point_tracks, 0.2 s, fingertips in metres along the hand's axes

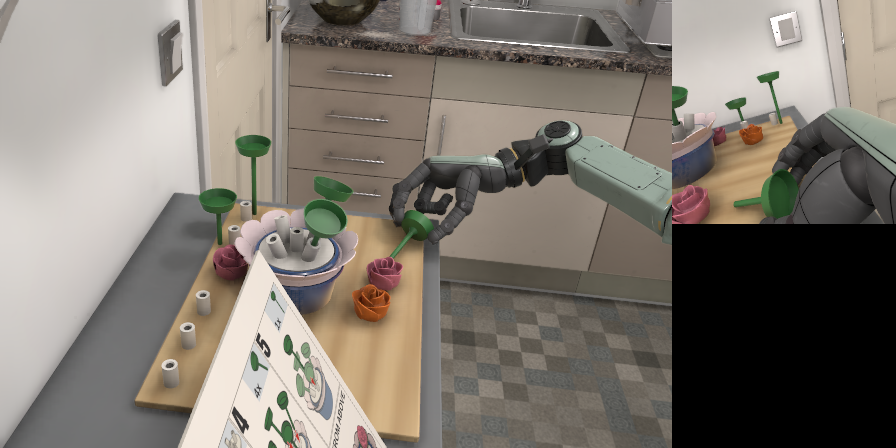R 130 -1 1082, -56 81 -20, -80 -46 38, 45, tips 20 23 149, 31 85 150, 8 89 150, -13 49 71. Camera 603, 5 -85 -52
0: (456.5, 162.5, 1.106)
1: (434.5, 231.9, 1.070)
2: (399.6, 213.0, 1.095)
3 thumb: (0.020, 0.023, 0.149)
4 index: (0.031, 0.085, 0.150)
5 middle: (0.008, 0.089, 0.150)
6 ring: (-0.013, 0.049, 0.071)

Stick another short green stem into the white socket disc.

0: (457.4, 156.3, 1.100)
1: (431.2, 223.7, 1.067)
2: (404.2, 209.1, 1.086)
3 thumb: (0.020, 0.034, 0.147)
4 index: (0.030, 0.082, 0.149)
5 middle: (0.008, 0.082, 0.148)
6 ring: (-0.013, 0.050, 0.069)
